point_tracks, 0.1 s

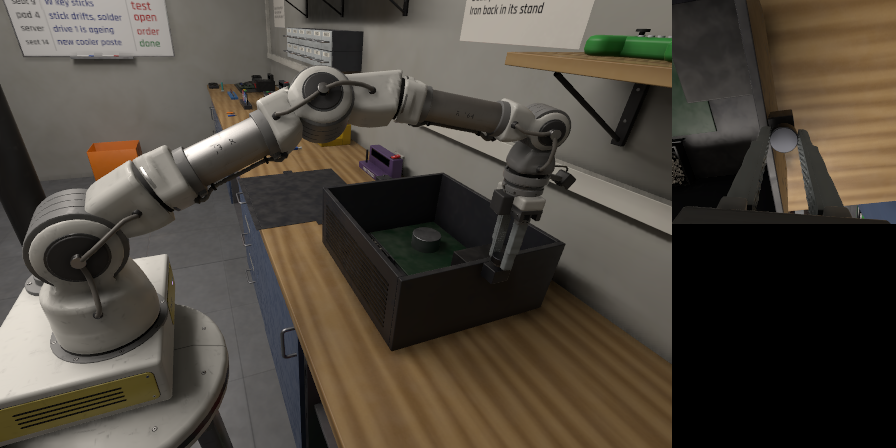R 311 62 672, -2 87 49, 13 49 -86, 31. Camera 562, 3 -87 -49
0: (517.7, 198.3, 0.613)
1: (493.2, 248.6, 0.693)
2: (507.5, 263.9, 0.650)

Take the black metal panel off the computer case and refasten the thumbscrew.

0: (518.0, 197.2, 0.612)
1: (492.1, 246.3, 0.697)
2: (509.3, 264.6, 0.645)
